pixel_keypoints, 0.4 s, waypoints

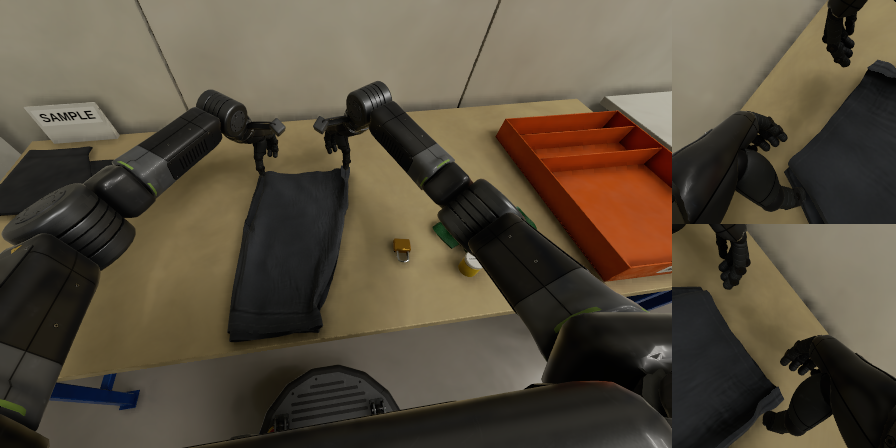R 7 -185 755, 2 62 78, -47 -68 55, 65, tips 15 7 124, 21 87 125, 4 88 125, -12 88 122, -28 90 109. L -184 -167 740, -1 62 78, -20 76 -61, 66, tips 15 -7 124, 21 -87 125, 4 -88 125, -12 -88 122, -28 -89 109. Base. Head -8 52. Camera 585, 0 -59 -81

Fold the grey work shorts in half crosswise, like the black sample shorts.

R494370591503438570489411579t500500500i500500500m500500500r500500500l500500500 L430376597433446575442416582t500500500i500500500m500500500r500500500l500500500 B500500500
